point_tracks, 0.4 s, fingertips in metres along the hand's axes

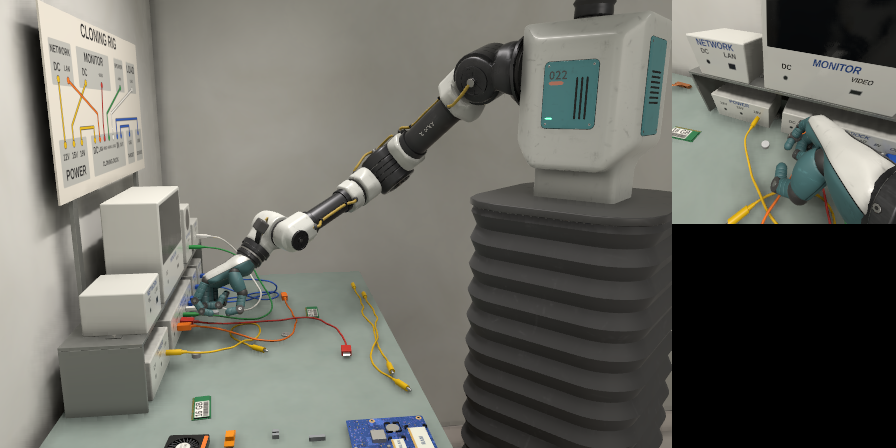R -235 191 1085, 4 94 -32, -99 1 -10, 11, tips 17 28 106, 17 66 108, 6 44 74, -10 41 66, -21 39 59. Base. Camera 470, 0 -98 -21
0: (220.2, 260.2, 1.124)
1: (226.4, 317.4, 1.086)
2: (210.7, 317.9, 1.083)
3 thumb: (0.017, 0.028, 0.106)
4 index: (0.017, 0.066, 0.108)
5 middle: (0.006, 0.044, 0.074)
6 ring: (-0.010, 0.041, 0.066)
7 little: (-0.021, 0.039, 0.059)
base: (0.000, 0.000, 0.000)

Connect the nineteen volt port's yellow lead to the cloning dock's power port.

0: (219.3, 261.9, 1.116)
1: (236.6, 317.4, 1.089)
2: (221.5, 320.0, 1.076)
3 thumb: (0.018, 0.028, 0.106)
7 little: (-0.021, 0.039, 0.060)
base: (0.000, 0.000, -0.001)
